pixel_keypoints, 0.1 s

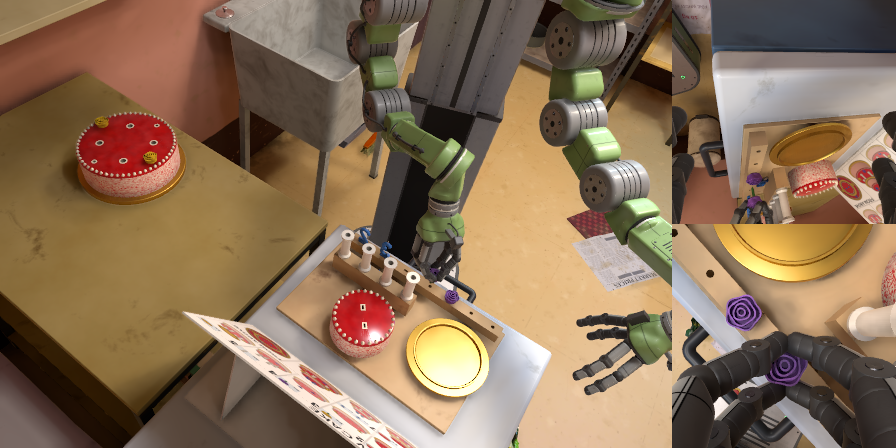R 210 101 1117, -2 86 52, -97 11 -21, 0, tips 19 -3 146, 18 9 147, -18 8 146, -18 -6 147. L 480 248 996, -66 43 62, -40 49 -77, 126, tips 19 74 146, 18 -74 146, -18 -74 146, -18 74 146. Base. Camera 990, 10 -63 -77

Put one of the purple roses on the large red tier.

R603495498t499510495i500483492m500484492r500517492 L812663500t500500500i500500500m500501500r500499500 B500500500
